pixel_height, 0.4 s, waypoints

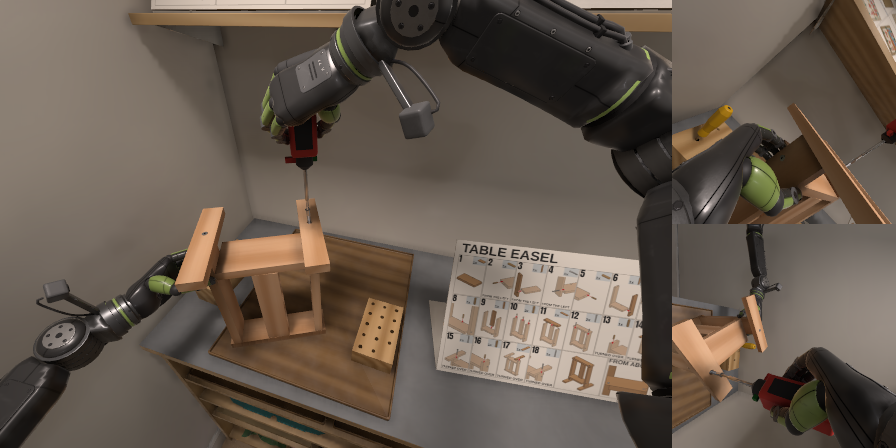R -49 147 407, -13 72 69, -96 8 -26, 35, tips 13 22 124, 15 72 125, 2 72 125, -12 70 121, -29 68 109. L -242 388 362, 98 0 21, 21 2 -98, 53, tips 16 -14 124, 21 -82 125, 4 -82 125, -12 -82 122, -27 -77 109. Base. Head -13 38. Camera 640, 0 61 79, 100 0 0

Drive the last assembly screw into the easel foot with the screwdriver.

R302140485500500500485t509557465i506468488m502482494r500492498l501498499 L209267252500500500485t504448479i500531492m500518496r500507500l500500500 B500500500
